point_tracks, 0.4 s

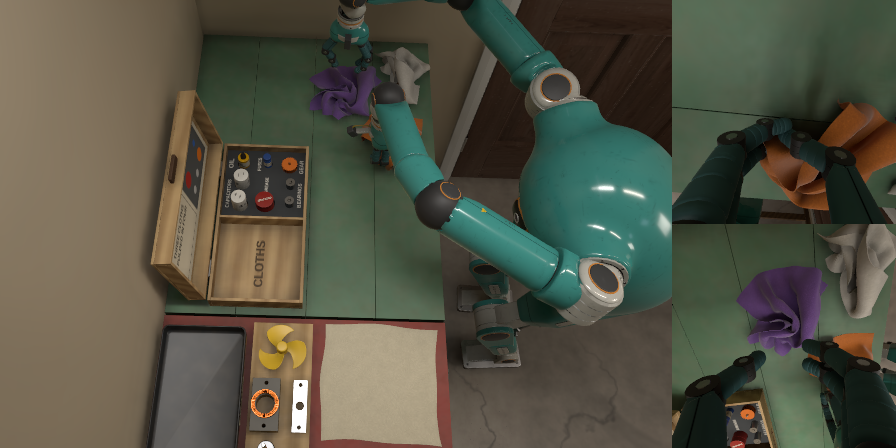R 26 -395 1541, -4 43 90, 99 12 -1, 39, tips 0 -29 146, 12 28 147, -12 28 146. L 104 -170 1566, -4 43 90, -4 -90 43, 0, tips 0 3 142, 12 0 143, -12 -7 145. Base. Camera 2126, 4 -44 -90
0: (348.6, 27.6, 1.433)
1: (333.8, 61.1, 1.541)
2: (357.7, 63.8, 1.540)
3: (0.000, -0.029, 0.146)
4: (0.012, 0.028, 0.147)
5: (-0.012, 0.028, 0.146)
10: (381.7, 127.8, 1.458)
11: (376.3, 151.8, 1.570)
12: (376.8, 158.6, 1.562)
13: (0.000, 0.003, 0.142)
14: (0.012, 0.000, 0.143)
15: (-0.012, -0.007, 0.145)
base: (0.000, 0.000, 0.000)

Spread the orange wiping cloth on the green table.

0: (348.6, 27.6, 1.433)
1: (333.8, 61.1, 1.541)
2: (357.7, 63.8, 1.541)
3: (0.000, -0.028, 0.146)
4: (0.012, 0.027, 0.147)
5: (-0.012, 0.027, 0.146)
10: (383.7, 130.4, 1.436)
11: (377.2, 154.8, 1.548)
12: (379.4, 161.5, 1.540)
13: (0.000, -0.021, 0.125)
14: (0.012, 0.015, 0.134)
15: (-0.012, 0.015, 0.133)
